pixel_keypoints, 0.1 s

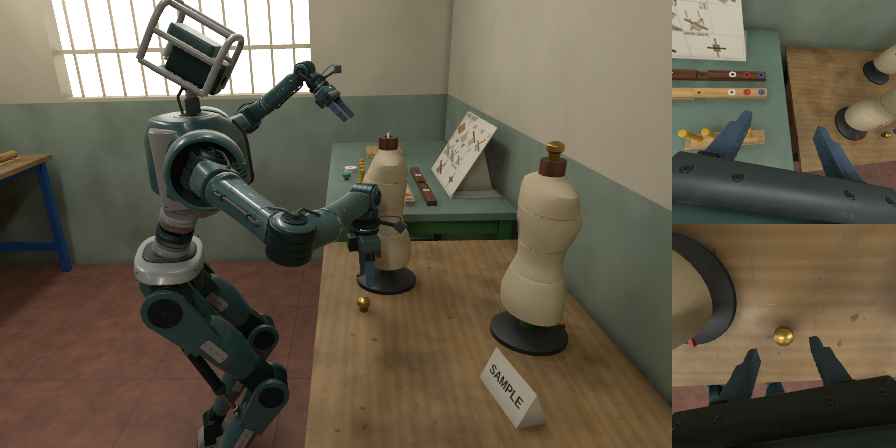R 77 130 1168, 5 93 36, 16 35 -92, 60. L 38 -369 1594, 70 72 7, -28 35 -89, 76. Base. Camera 651, -2 -93 -37

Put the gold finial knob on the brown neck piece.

R529517507525571507532594507 L486299500 B500500500
